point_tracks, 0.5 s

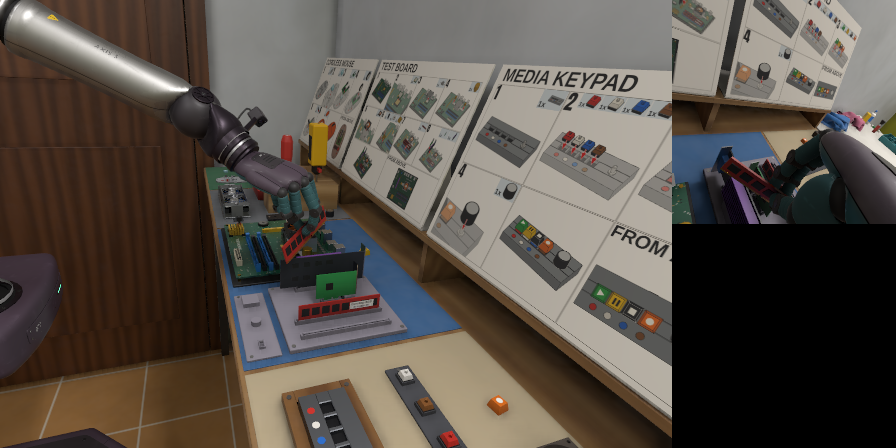R -52 2 629, 26 88 40, 87 -3 -50, 0, tips 16 40 124, 24 54 125, 7 54 125, -10 42 56, -22 42 51. Base. Camera 372, 6 -92 -38
0: (279.0, 153.9, 0.581)
1: (297.8, 224.7, 0.634)
2: (308.1, 224.4, 0.624)
3: (0.016, 0.040, 0.124)
4: (0.024, 0.054, 0.125)
5: (0.007, 0.054, 0.125)
6: (-0.010, 0.042, 0.056)
7: (-0.022, 0.042, 0.051)
base: (0.000, 0.000, 0.000)

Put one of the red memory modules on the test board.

0: (258.7, 152.8, 0.666)
1: (267.6, 218.1, 0.713)
2: (278.4, 216.2, 0.714)
3: (0.017, 0.061, 0.115)
4: (0.021, 0.045, 0.121)
5: (0.005, 0.041, 0.118)
6: (-0.010, 0.043, 0.056)
7: (-0.021, 0.041, 0.052)
